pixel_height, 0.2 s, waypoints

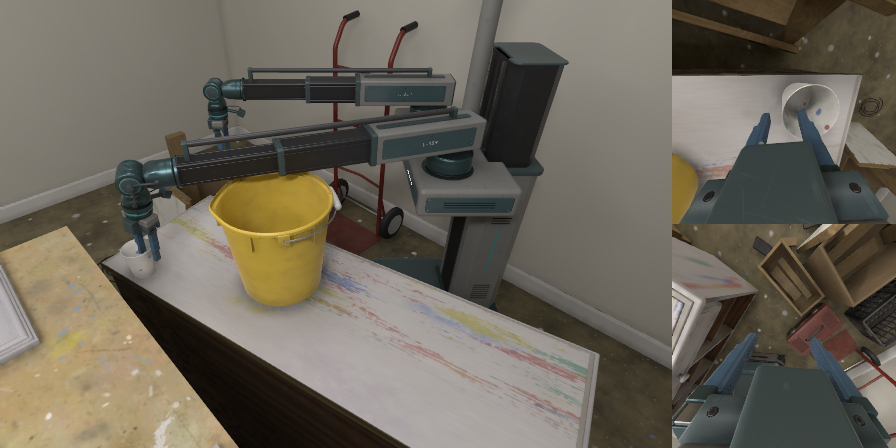R -415 717 1388, 0 100 0, 0 0 100, 80. L -493 716 814, -12 99 5, -89 -13 44, 40. Camera 794, 0 61 80, 100 0 0

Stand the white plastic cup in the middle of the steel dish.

L147253077500500500460
